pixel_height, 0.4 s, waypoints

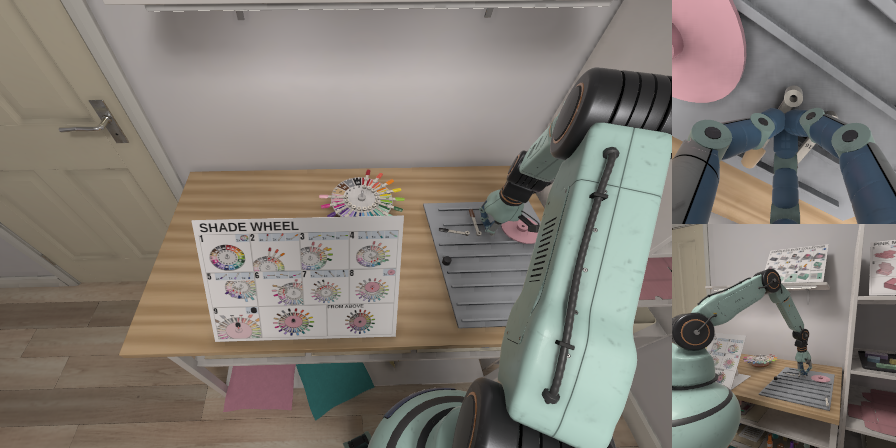R 445 706 561, 8 98 18, -99 9 -7, 0, tips 0 -7 146, 5 4 147, -5 5 146. Base. Camera 741, 0 78 62, 100 0 0

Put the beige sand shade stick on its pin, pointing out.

R491220051500500501536t500526482i470481470m530481472 B500500500
